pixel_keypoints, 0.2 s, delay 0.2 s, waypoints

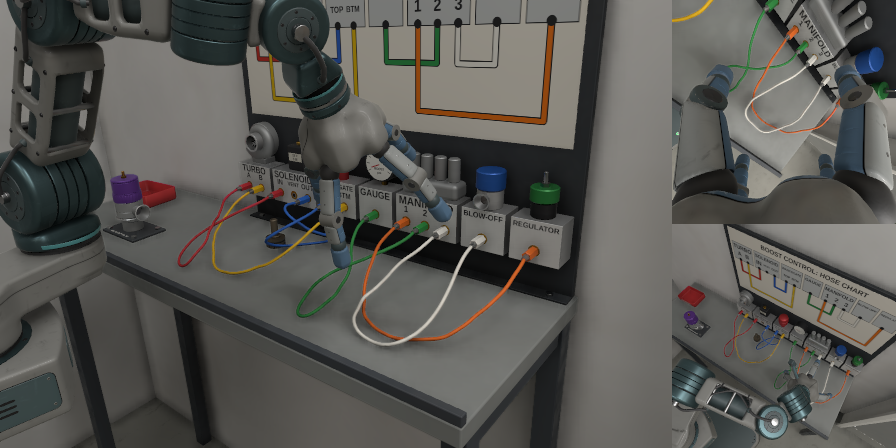R 52 -29 731, 39 66 64, 78 14 -61, 160, tips 0 -93 157, 93 0 158, 0 94 157, -93 0 157. Base. Camera 431, -5 -93 -36

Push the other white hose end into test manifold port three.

done
